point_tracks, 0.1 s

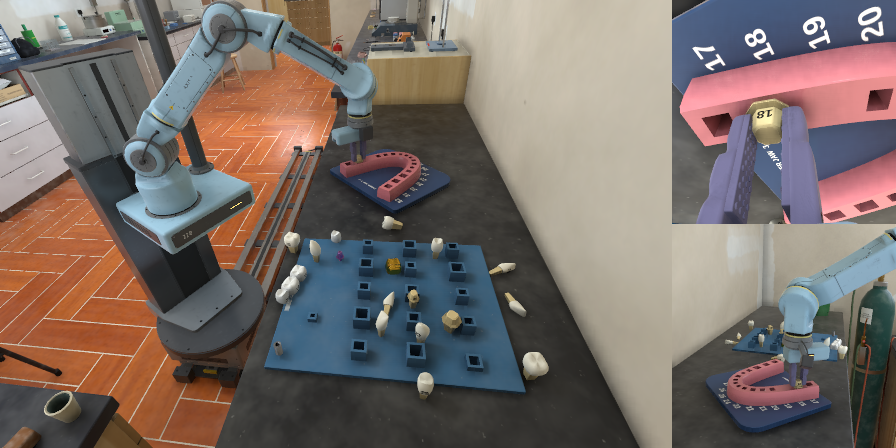R 71 -196 955, 7 79 61, 90 -31 30, 17. Camera 491, -6 -79 -61
0: (358.9, 112.1, 0.882)
1: (354.3, 155.6, 0.950)
2: (365.7, 152.4, 0.961)

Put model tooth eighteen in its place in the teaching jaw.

0: (359.0, 112.1, 0.882)
1: (351.9, 156.2, 0.948)
2: (368.0, 151.7, 0.963)
